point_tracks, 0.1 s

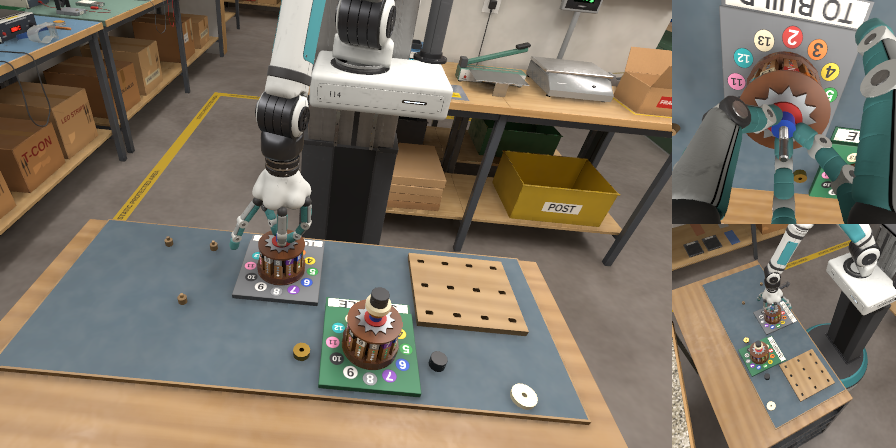R -108 21 822, -9 79 61, 67 50 -55, 16, tips 0 -16 146, 89 -29 145, 9 13 146, -9 12 146, -89 -29 145. Base. Camera 639, 8 -79 -60
0: (281.2, 182.0, 0.749)
1: (275.6, 228.9, 0.832)
2: (286.2, 238.1, 0.812)
3: (0.000, -0.016, 0.146)
4: (0.089, -0.029, 0.145)
5: (0.009, 0.013, 0.146)
6: (-0.009, 0.012, 0.146)
7: (-0.089, -0.029, 0.145)
base: (0.000, 0.000, 0.000)

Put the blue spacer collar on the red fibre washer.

0: (281.4, 182.5, 0.750)
1: (275.7, 229.3, 0.833)
2: (286.5, 238.5, 0.813)
3: (0.000, -0.017, 0.146)
4: (0.090, -0.029, 0.144)
5: (0.010, 0.013, 0.146)
6: (-0.009, 0.013, 0.146)
